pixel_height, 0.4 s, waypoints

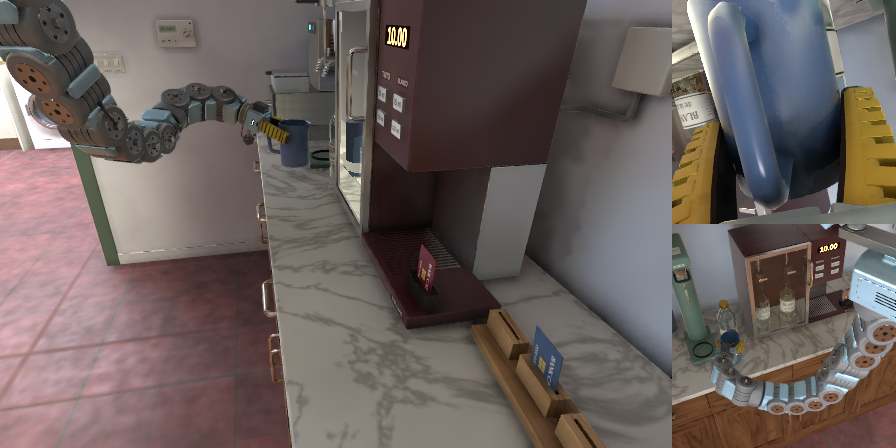R -121 305 1149, 92 34 -20, 21 0 98, 76. Base. Camera 433, 0 46 89, 100 0 0

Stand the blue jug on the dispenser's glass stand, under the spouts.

R297149126500498500479 B500500500
